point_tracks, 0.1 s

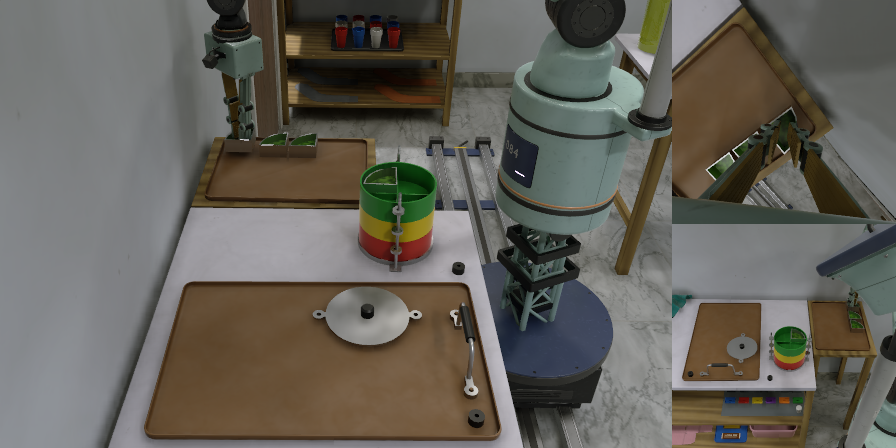R -234 -232 1681, 0 81 59, -68 -43 60, 21. Base. Camera 867, 0 -81 -59
0: (235.9, 83.7, 1.611)
1: (245.2, 131.9, 1.669)
2: (235.2, 126.0, 1.694)
base: (0.000, 0.000, 0.000)

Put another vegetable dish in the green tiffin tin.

0: (239.6, 70.4, 1.578)
1: (248.5, 120.1, 1.635)
2: (239.1, 114.1, 1.661)
